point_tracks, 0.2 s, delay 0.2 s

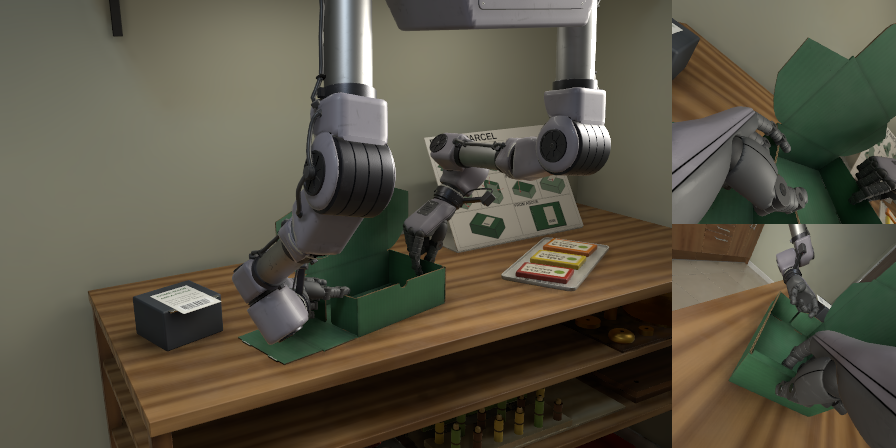R 186 89 1396, -2 97 25, -85 12 -51, 0, tips 16 51 123, 23 72 125, 5 45 64, -12 42 57, -28 39 52. L -10 121 1254, 75 2 66, 66 9 -75, 31, tips 18 -13 125, 23 -76 125, 5 -44 69, -11 -41 61, -27 -38 56. Base. Camera 525, -3 -96 -27
0: (428.6, 209.3, 1.365)
1: (429.3, 265.5, 1.401)
2: (421.7, 266.9, 1.391)
3: (0.016, 0.051, 0.123)
4: (0.023, 0.072, 0.125)
5: (0.005, 0.045, 0.064)
6: (-0.012, 0.042, 0.057)
7: (-0.028, 0.039, 0.052)
10: (277.0, 291.8, 1.174)
11: (338.7, 291.0, 1.235)
12: (320.4, 286.5, 1.273)
13: (0.018, -0.013, 0.125)
14: (0.023, -0.076, 0.125)
15: (0.005, -0.044, 0.069)
16: (-0.011, -0.041, 0.061)
17: (-0.027, -0.038, 0.056)
base: (0.000, 0.000, 0.000)

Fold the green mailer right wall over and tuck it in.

0: (428.9, 209.7, 1.366)
1: (429.7, 265.8, 1.401)
2: (422.0, 267.2, 1.391)
3: (0.016, 0.054, 0.122)
4: (0.023, 0.067, 0.124)
6: (-0.012, 0.043, 0.056)
7: (-0.028, 0.040, 0.052)
10: (277.9, 294.0, 1.175)
11: (340.1, 293.8, 1.234)
12: (320.7, 289.1, 1.275)
13: (0.015, -0.013, 0.124)
14: (0.023, -0.080, 0.126)
15: (0.005, -0.044, 0.073)
16: (-0.011, -0.040, 0.064)
17: (-0.027, -0.038, 0.058)
